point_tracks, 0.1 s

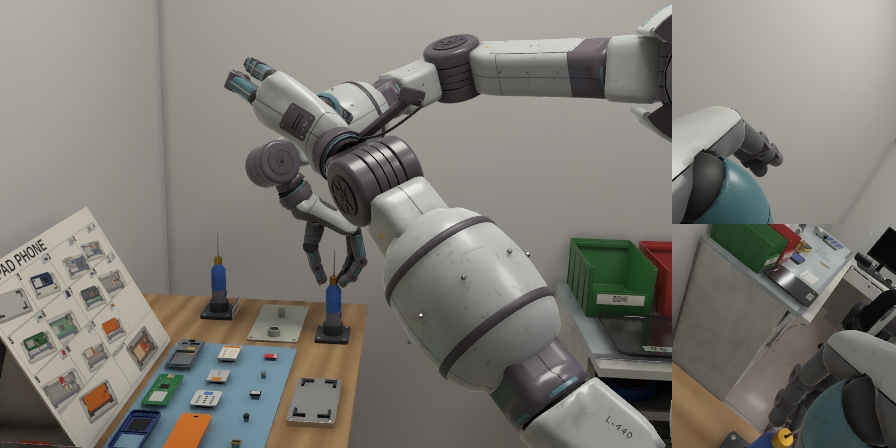R -6 99 1531, -2 96 26, 100 0 6, 20, tips 21 37 153, 33 78 155, 9 78 155. L -53 -174 1061, -1 -27 96, 90 42 13, 119, tips 21 14 152, 30 -130 154, 6 -130 154. Base. Camera 630, 2 -96 -27
0: (332.9, 214.1, 1.500)
1: (321.3, 273.9, 1.530)
2: (342.1, 273.9, 1.533)
3: (0.021, 0.037, 0.153)
4: (0.033, 0.078, 0.155)
5: (0.009, 0.078, 0.155)
10: (291.4, 104.6, 0.945)
11: (341.7, 116.4, 1.069)
12: (248.3, 70.5, 1.052)
13: (0.021, 0.014, 0.152)
14: (0.030, -0.130, 0.154)
15: (0.006, -0.130, 0.154)
base: (0.000, 0.000, 0.000)

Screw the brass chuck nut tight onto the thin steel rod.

0: (332.6, 214.2, 1.499)
1: (321.9, 274.0, 1.530)
2: (341.0, 274.0, 1.532)
3: (0.021, 0.040, 0.153)
4: (0.033, 0.075, 0.155)
5: (0.009, 0.074, 0.155)
10: (291.4, 104.5, 0.945)
11: (341.7, 116.3, 1.069)
12: (248.3, 70.4, 1.052)
